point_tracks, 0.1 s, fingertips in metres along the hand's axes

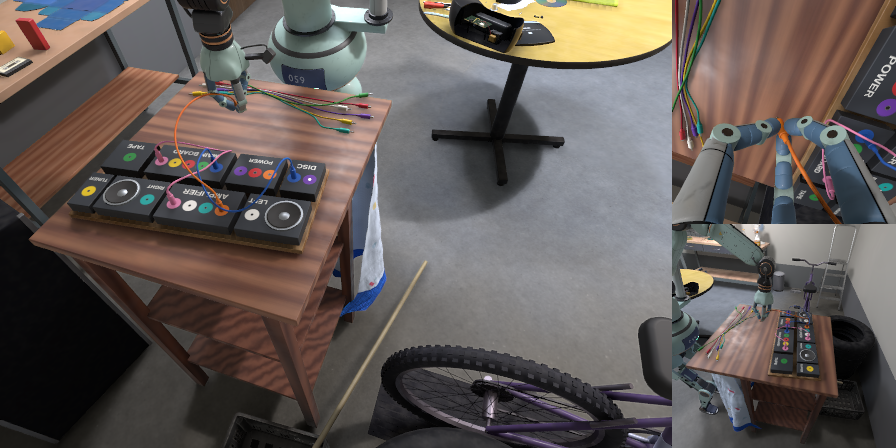R -218 -263 876, 2 54 84, -45 76 -47, 5, tips 0 -13 145, 9 4 145, -9 5 145. Base. Camera 1478, -5 -63 -77
0: (221.5, 54.8, 0.775)
1: (239.0, 100.1, 0.882)
2: (232.5, 107.2, 0.870)
3 thumb: (0.000, -0.013, 0.145)
4 index: (0.009, 0.004, 0.145)
5 middle: (-0.009, 0.005, 0.145)
base: (0.000, 0.000, 0.000)

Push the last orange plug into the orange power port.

0: (229.7, 56.8, 0.745)
1: (244.7, 107.2, 0.847)
2: (236.8, 112.6, 0.835)
3 thumb: (0.000, 0.000, 0.137)
4 index: (-0.012, -0.006, 0.131)
5 middle: (0.012, -0.006, 0.130)
